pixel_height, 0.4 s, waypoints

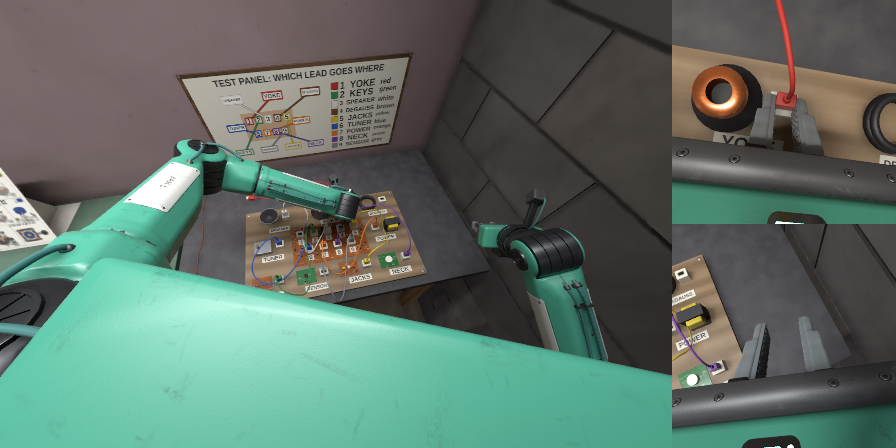R 386 498 306, 14 71 69, 99 -10 -10, 30. L 0 689 516, -14 79 60, 98 2 20, 17. Base. Camera 737, 0 85 53, 100 0 0

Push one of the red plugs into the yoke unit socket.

R483225238 L335205048500501500513 B500500500
